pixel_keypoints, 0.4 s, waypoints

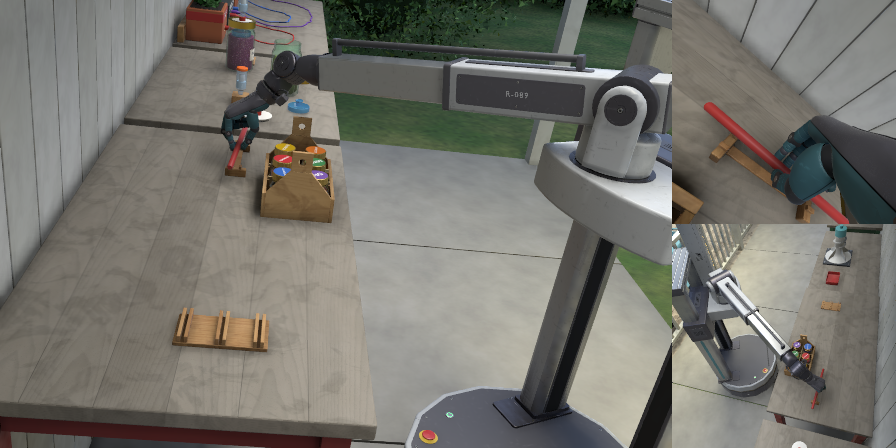R -240 -197 1811, -12 88 45, -99 -9 -9, 10, tips 16 36 121, 23 62 122, 6 60 123, -8 30 72, -17 31 63. Base. Camera 1523, 12 -88 -45

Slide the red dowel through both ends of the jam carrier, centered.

R407256477408330478400328478t501510497i499495499m500494497r500498494l501500496 B500500500
